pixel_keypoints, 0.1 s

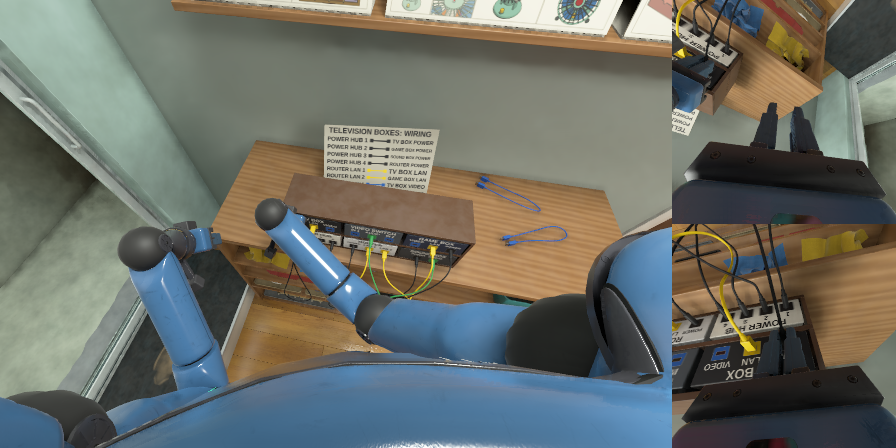R -124 11 830, 9 14 99, -98 -17 11, 10. L -314 41 683, 3 0 100, -97 22 3, 22. Base. Camera 834, 0 -53 -85

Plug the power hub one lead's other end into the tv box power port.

R449493504462502505456500503 L347527503367525502383519502 B500500500
